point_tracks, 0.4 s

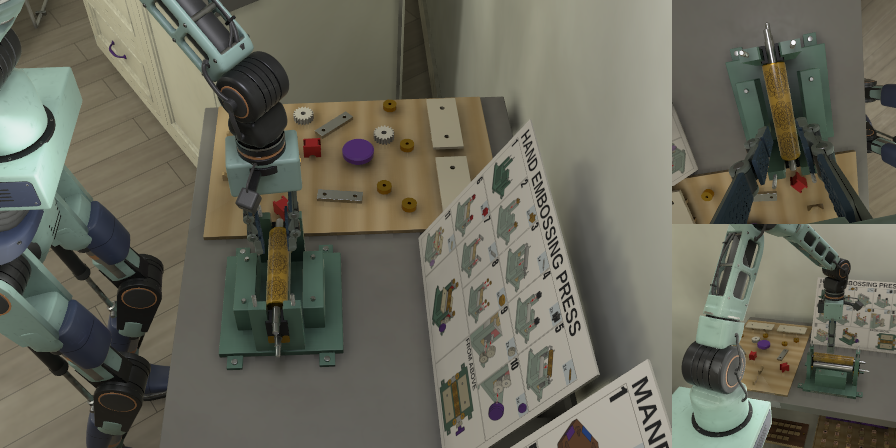R -90 19 1165, 4 65 75, -99 10 -4, 34. Base. Camera 1046, -3 -65 -76
0: (265.4, 179.3, 1.075)
1: (292.0, 234.4, 1.166)
2: (255.3, 238.1, 1.164)
base: (0.000, 0.000, 0.000)

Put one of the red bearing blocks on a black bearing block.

0: (266.1, 125.6, 1.112)
1: (290.7, 179.9, 1.209)
2: (256.5, 189.0, 1.198)
